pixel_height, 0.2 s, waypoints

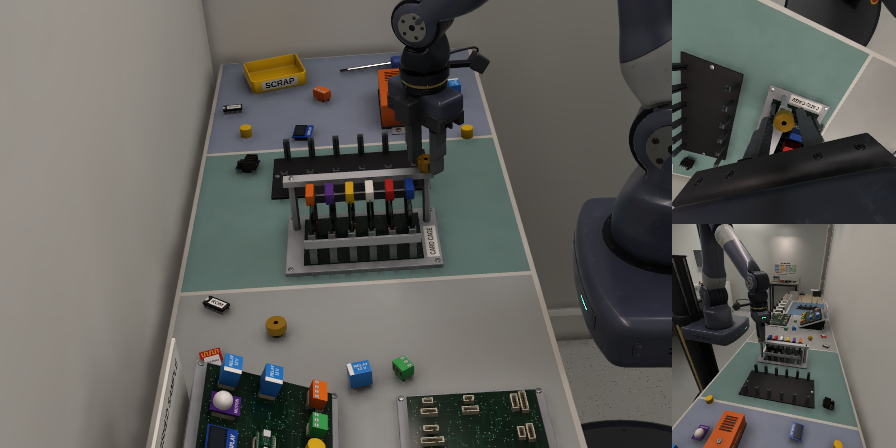R 80 745 1179, 0 100 0, 62 0 -79, 36. Base. Camera 865, -4 59 81, 100 7 0

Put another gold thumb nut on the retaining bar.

R424158120500501500500 B500500500
